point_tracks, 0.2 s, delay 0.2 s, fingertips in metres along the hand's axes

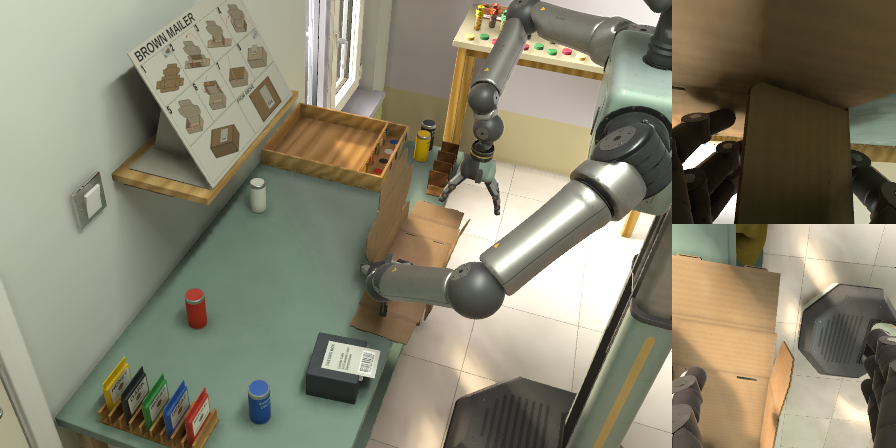R 366 -63 1870, -7 77 64, 98 16 -8, 126, tips 0 -75 145, 23 74 147, 0 74 146, -23 74 147. L 134 116 1747, 13 -8 99, -98 -16 12, 53, tips 0 46 145, 23 -47 145, 0 -25 146, -23 -25 146. Base. Camera 2023, 4 -77 -63
0: (478.1, 163.8, 1.793)
1: (442.6, 195.9, 1.876)
2: (496.1, 204.1, 1.864)
3 thumb: (0.000, -0.075, 0.145)
4 index: (0.023, 0.074, 0.147)
5 middle: (0.000, 0.074, 0.146)
6 ring: (-0.023, 0.074, 0.147)
10: (384.9, 275.8, 1.628)
11: (373.4, 266.2, 1.751)
12: (401.8, 271.0, 1.742)
13 thumb: (0.000, 0.046, 0.145)
14 index: (0.023, -0.047, 0.145)
15 middle: (0.000, -0.025, 0.146)
16 ring: (-0.023, -0.025, 0.146)
base: (0.000, 0.000, 0.000)

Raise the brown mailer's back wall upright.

0: (506.7, 166.4, 1.831)
1: (471.4, 204.0, 1.885)
2: (516.8, 198.3, 1.932)
10: (386.3, 281.4, 1.633)
11: (373.5, 271.7, 1.756)
12: (401.5, 277.4, 1.749)
13 thumb: (0.000, 0.045, 0.145)
14 index: (0.023, -0.036, 0.146)
15 middle: (0.000, -0.026, 0.146)
16 ring: (-0.023, -0.026, 0.146)
